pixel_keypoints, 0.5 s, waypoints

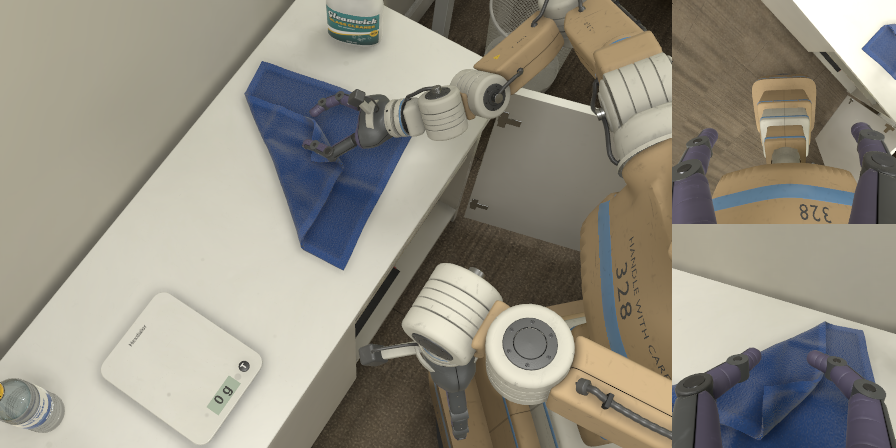R -36 -162 1320, -85 3 52, 18 -92 35, 44, tips 0 -31 146, 0 30 146. L 121 160 885, 10 35 93, -20 -91 37, 126, tips 0 75 146, 0 -74 147. Camera 1996, -3 -37 -93

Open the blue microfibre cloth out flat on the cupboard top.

R541356528480397528482358525t500506500i500494499 L610675500590618500622806500
